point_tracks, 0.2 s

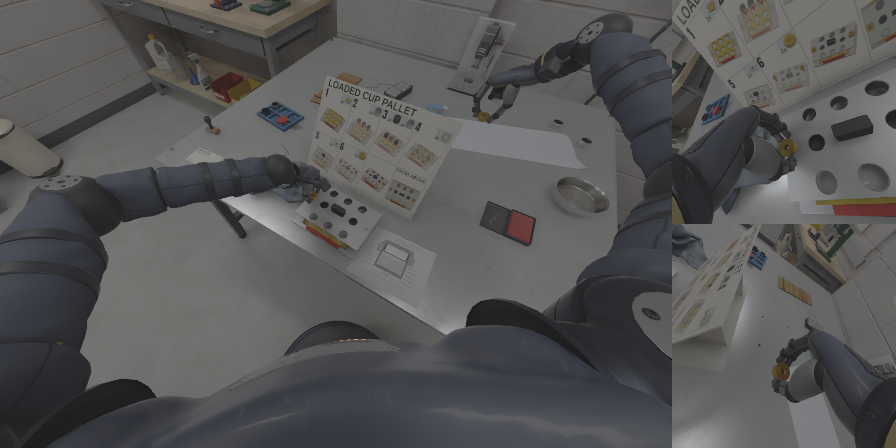R 407 -300 614, 0 51 86, -60 -69 41, 23, tips 15 28 124, 23 65 125, 7 67 126, -10 42 56, -22 41 51. L -75 -93 704, 1 52 86, -35 80 -48, 30, tips 14 -24 124, 23 -69 125, 6 -69 125, -10 -43 56, -22 -42 51. Base. Camera 1357, 0 -51 -86
0: (513.4, 64.7, 0.511)
1: (490.5, 117.6, 0.606)
2: (476.8, 110.0, 0.623)
3: (0.015, 0.028, 0.124)
4: (0.023, 0.065, 0.125)
5: (0.007, 0.067, 0.126)
6: (-0.010, 0.042, 0.056)
7: (-0.022, 0.041, 0.051)
10: (306.8, 165.2, 0.601)
11: (308.0, 199.4, 0.692)
12: (314.4, 187.7, 0.716)
13: (0.014, -0.024, 0.124)
14: (0.023, -0.069, 0.125)
15: (0.006, -0.069, 0.125)
16: (-0.010, -0.043, 0.056)
17: (-0.022, -0.042, 0.051)
base: (0.000, 0.000, 0.000)

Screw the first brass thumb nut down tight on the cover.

0: (513.6, 64.8, 0.511)
1: (488.1, 116.2, 0.609)
2: (479.3, 111.3, 0.620)
3: (0.016, 0.039, 0.122)
4: (0.023, 0.059, 0.124)
5: (0.007, 0.062, 0.124)
7: (-0.021, 0.041, 0.052)
10: (307.2, 165.5, 0.602)
11: (311.3, 200.2, 0.691)
12: (311.3, 187.3, 0.718)
13: (0.015, -0.023, 0.124)
14: (0.024, -0.069, 0.125)
15: (0.006, -0.071, 0.125)
16: (-0.010, -0.041, 0.060)
17: (-0.021, -0.040, 0.054)
